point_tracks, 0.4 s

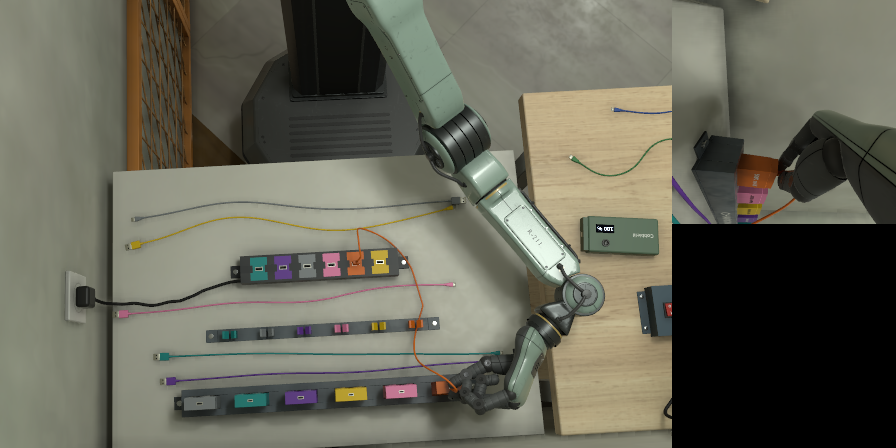R 211 285 1280, -93 21 29, 3 86 -51, 0, tips 12 49 147, 23 65 151, 8 54 76, -17 62 118. Base. Camera 2269, 0 -20 -98
0: (526.7, 377.5, 1.245)
1: (456.0, 382.0, 1.285)
2: (457.4, 393.3, 1.274)
3: (0.012, 0.049, 0.147)
4: (0.023, 0.065, 0.151)
5: (0.008, 0.054, 0.076)
6: (-0.017, 0.062, 0.118)
base: (0.000, 0.000, 0.000)

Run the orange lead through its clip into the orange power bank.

0: (528.9, 376.7, 1.248)
1: (458.0, 380.7, 1.286)
2: (459.4, 391.9, 1.275)
3: (0.013, 0.045, 0.147)
4: (0.023, 0.067, 0.150)
5: (0.008, 0.054, 0.077)
6: (-0.016, 0.060, 0.115)
